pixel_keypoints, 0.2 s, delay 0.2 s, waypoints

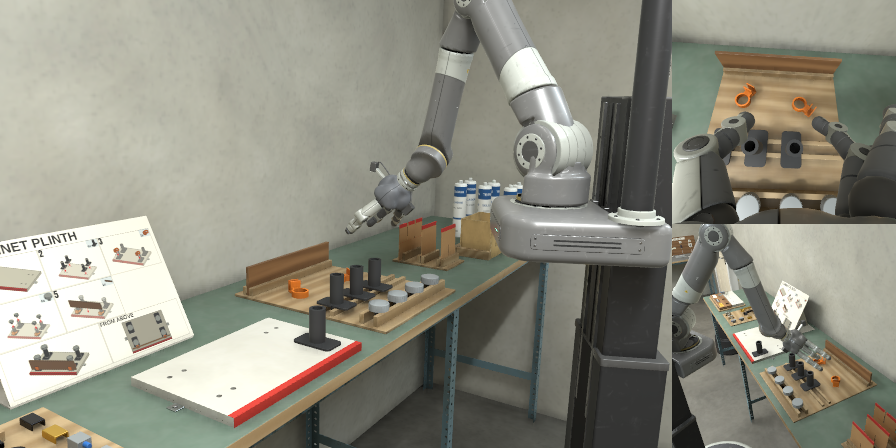R 74 0 1698, -60 60 53, 56 -16 81, 79, tips 0 -53 176, 30 124 157, 0 50 178, -30 125 157. Base. Camera 535, 1 -98 -20

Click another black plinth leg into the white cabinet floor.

R555458500517502502535494498t500500500i500499500m500500500r500500500 B457500500
